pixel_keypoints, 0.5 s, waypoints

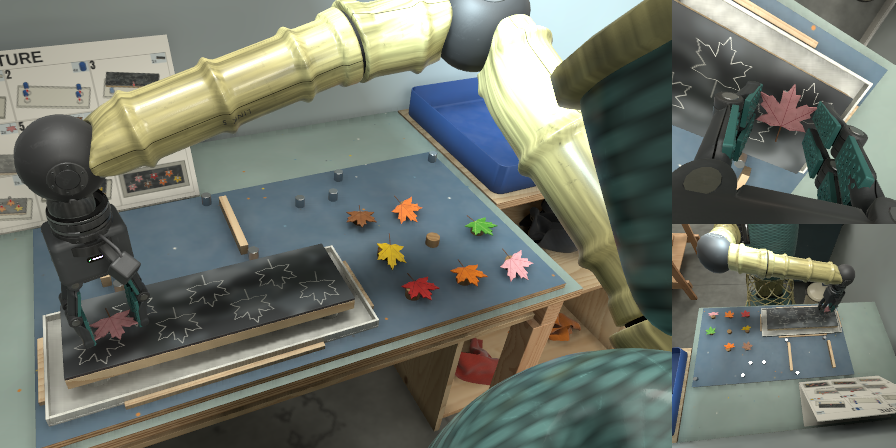R -285 114 711, -4 78 62, -83 32 -46, 53. Camera 649, 4 -78 -62

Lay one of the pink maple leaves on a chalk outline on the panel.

R233546495283637494228669496
